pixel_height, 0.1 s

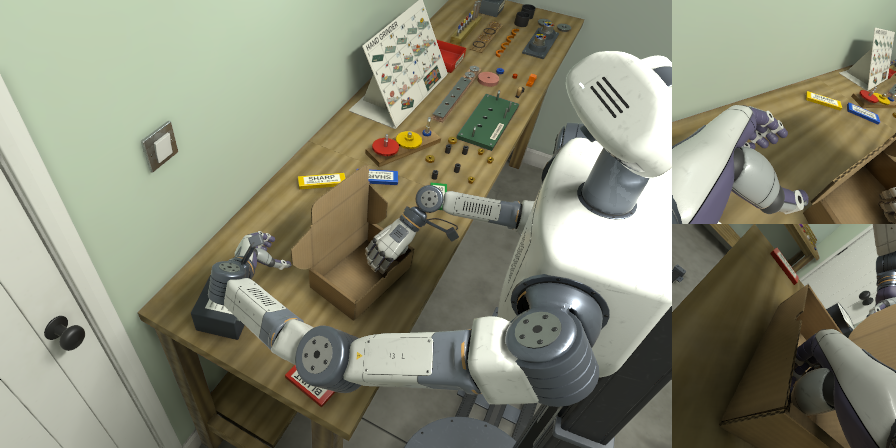R 143 1120 895, -28 96 1, -63 -18 -75, 0, tips 14 44 122, 20 52 124, 4 54 124, -12 56 122, -28 58 109. L -122 996 842, 67 61 42, 54 -1 -84, 70, tips 15 -4 124, 21 -89 125, 4 -89 125, -12 -90 121, -27 -90 109. Base. Camera 1136, 1 73 68, 100 -2 0

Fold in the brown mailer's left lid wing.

R382271000500500498500t502503499i500499500m500500500l500500500 L285251135498496498505t500503500i500497500m500497500r500497500l500496498 B500500500
